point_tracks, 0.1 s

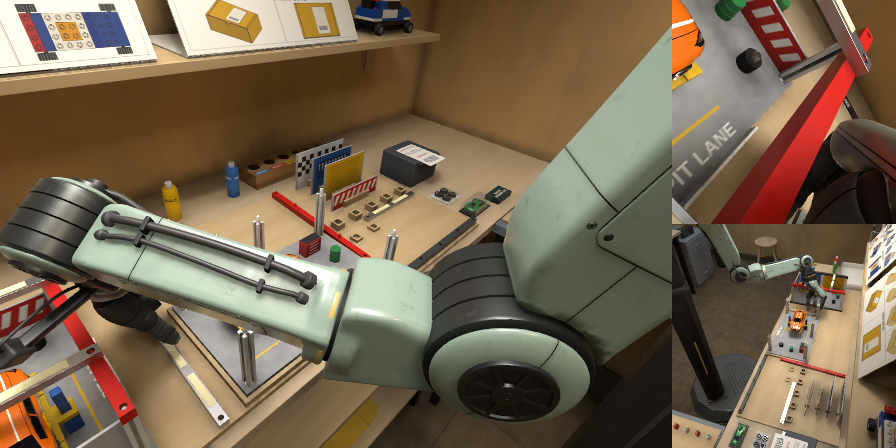R -246 143 526, 32 69 65, -72 -27 64, 16, tips 19 32 149, 21 80 150, 8 53 89, -13 48 80. Base. Camera 1292, 8 -82 -57
0: (96.5, 273.9, 0.448)
1: (164.9, 331.1, 0.515)
2: (154.1, 319.7, 0.538)
3: (0.019, 0.032, 0.149)
4: (0.021, 0.080, 0.150)
5: (0.008, 0.053, 0.089)
6: (-0.013, 0.048, 0.080)
base: (0.000, 0.000, 0.000)

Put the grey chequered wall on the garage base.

0: (98.9, 279.2, 0.454)
1: (166.5, 334.9, 0.521)
2: (155.7, 323.6, 0.543)
4: (0.020, 0.080, 0.150)
6: (-0.013, 0.048, 0.079)
